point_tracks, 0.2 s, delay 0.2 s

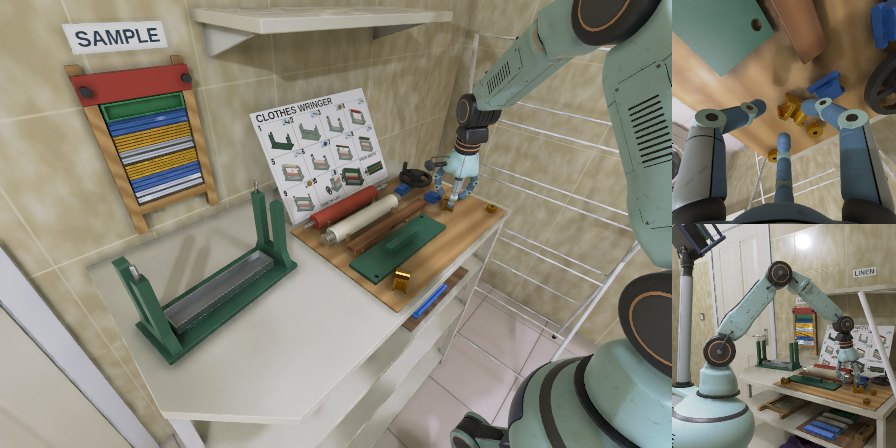R 324 -78 889, 1 72 70, 32 -66 68, 46, tips 0 -32 147, 27 15 147, -27 16 147. Base. Camera 524, 3 -80 -60
0: (461.8, 158.7, 0.805)
1: (449.5, 202.7, 0.866)
2: (451.3, 188.4, 0.911)
3: (0.000, -0.032, 0.147)
4: (0.027, 0.015, 0.147)
5: (-0.027, 0.016, 0.147)
base: (0.000, 0.000, 0.000)

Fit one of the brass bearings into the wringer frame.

0: (458.7, 169.4, 0.823)
1: (446.8, 211.8, 0.885)
2: (448.6, 197.3, 0.929)
4: (0.027, 0.016, 0.147)
5: (-0.026, 0.015, 0.147)
